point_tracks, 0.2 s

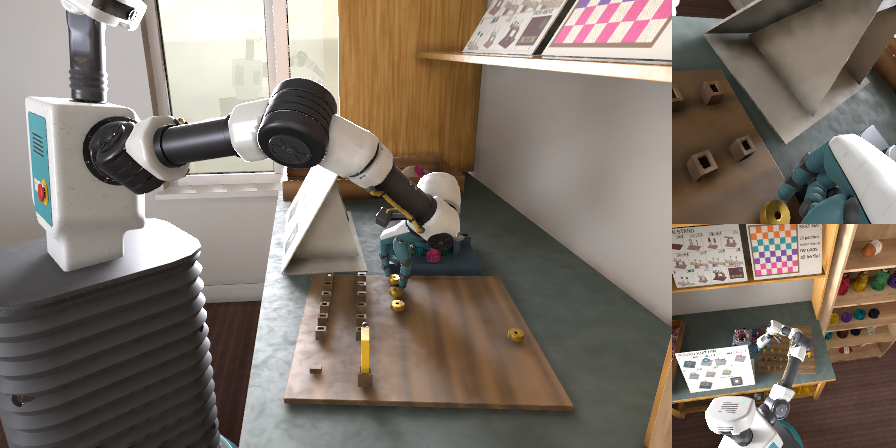R 122 108 1011, 2 94 34, -45 -30 84, 22, tips 15 21 125, 15 72 126, 6 43 74, -10 40 66, -21 39 59. Base. Camera 477, -2 -94 -34
0: (395.6, 220.8, 0.970)
1: (399.7, 279.4, 0.993)
2: (388.5, 271.5, 1.028)
3: (0.015, 0.021, 0.125)
4: (0.015, 0.072, 0.126)
5: (0.006, 0.043, 0.074)
6: (-0.010, 0.040, 0.066)
7: (-0.021, 0.039, 0.059)
base: (0.000, 0.000, 0.000)

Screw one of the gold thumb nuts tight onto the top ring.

0: (395.7, 220.8, 0.970)
1: (398.4, 278.4, 0.998)
2: (389.9, 272.4, 1.024)
3: (0.015, 0.029, 0.125)
4: (0.015, 0.066, 0.126)
5: (0.006, 0.044, 0.074)
